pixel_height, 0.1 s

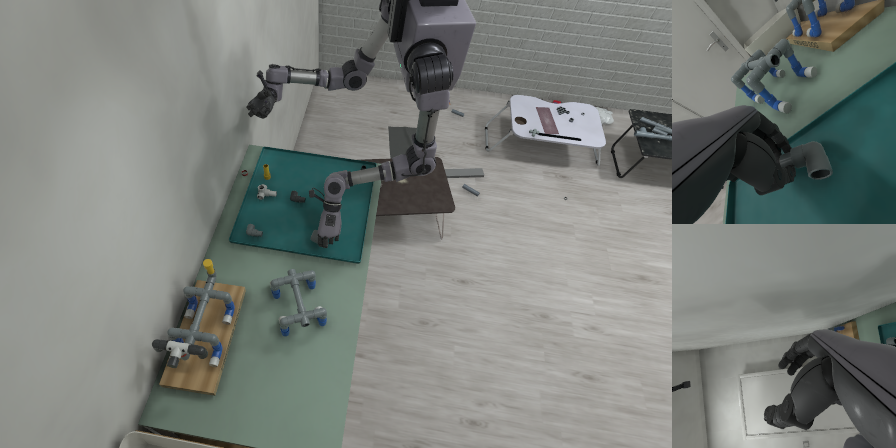R -225 1029 1236, 35 -67 -65, -68 30 -67, 54, tips 15 12 125, 24 82 125, 5 81 125, -11 40 66, -27 38 60. L -1 1385 894, 0 100 0, 17 0 99, 10, tips 14 -34 123, 22 -63 125, 5 -55 123, -11 -41 63, -27 -37 57. Base. Camera 1428, 2 82 57, 100 -3 0

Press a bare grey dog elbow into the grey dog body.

R264102391513504529501t500500500i500500500m500499500r500500500l500500499 L322233074505502499490t503489497i499510497m500503500r500500498l500500498 B500500500
